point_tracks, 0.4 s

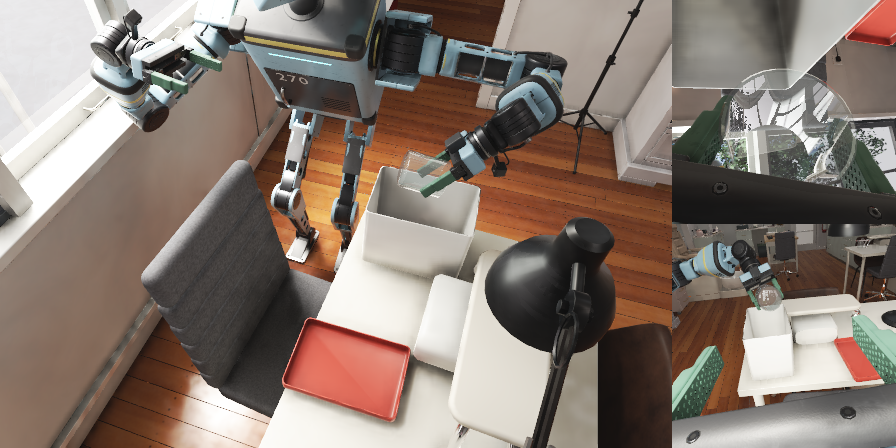R -278 -302 914, 91 38 -16, -37 60 -70, 110. L 190 -92 953, -76 50 41, -9 55 -83, 79. Camera 1669, 1 -64 -77
0: (148.8, 56.2, 0.933)
1: (216.5, 63.6, 0.960)
2: (179.0, 87.3, 0.868)
10: (474.4, 147.2, 0.903)
11: (426.2, 191.0, 0.911)
12: (422.7, 169.3, 0.994)

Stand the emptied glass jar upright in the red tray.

0: (148.8, 56.3, 0.933)
1: (216.4, 63.6, 0.960)
2: (178.9, 87.3, 0.868)
10: (462.6, 157.4, 0.852)
11: (420.6, 210.6, 0.881)
12: (423.0, 189.7, 0.954)
